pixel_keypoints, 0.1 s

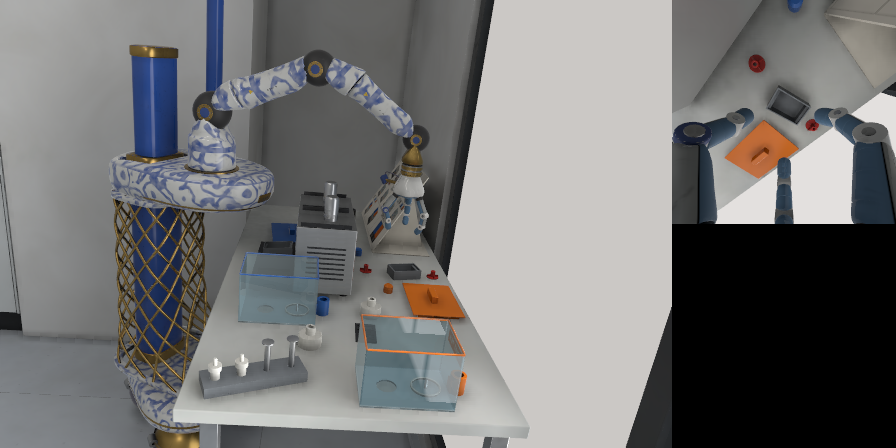R 196 3 1516, -9 94 32, 95 -1 30, 78, tips 0 -47 146, 40 23 147, -41 24 147. Base. Camera 1349, 9 -94 -32

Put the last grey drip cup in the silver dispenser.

R572445502552505503580505501t500501500i500500500m500500500
